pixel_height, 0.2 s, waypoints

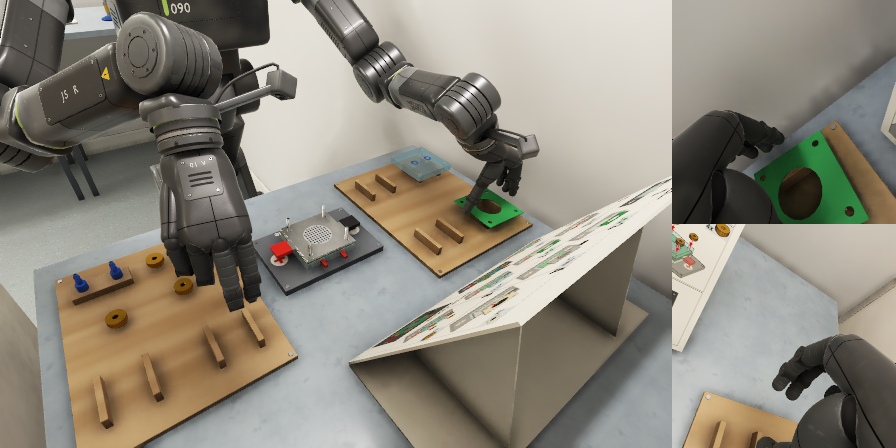R -99 309 281, 0 100 0, 37 0 -93, 41, tips 16 19 124, 24 75 126, 6 75 125, -10 41 66, -21 39 60. L 301 406 575, 3 100 0, -86 3 -51, 96, tips 15 12 123, 21 -105 125, 4 -106 126, -13 -107 121, -28 -104 102. Base. Camera 446, 2 64 77, 100 -3 0

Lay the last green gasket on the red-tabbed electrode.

R236274136500500500501t500500500i500500500m500500500l500500499 L487202026500500501500t500500500i500499500m500500500r500501500l500500500 B500500500
